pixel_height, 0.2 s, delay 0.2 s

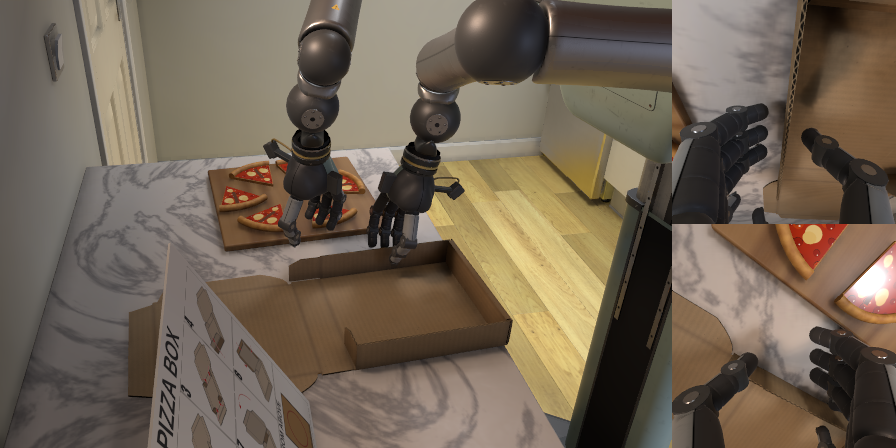R -39 592 983, -4 98 18, 59 -12 80, 50, tips 0 -35 145, 23 33 147, 0 33 146, -23 33 146. L 100 622 968, -24 97 -7, 25 -1 -97, 32, tips 0 26 145, 23 -24 146, 0 -23 147, -23 -23 146. Base. Camera 667, 1 51 86, 100 -1 0

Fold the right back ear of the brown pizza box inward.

R308233062500500500499t500500500i500500500m500500500r500500500 L390250037500500500487t500494500i500508500m500508500r500508500
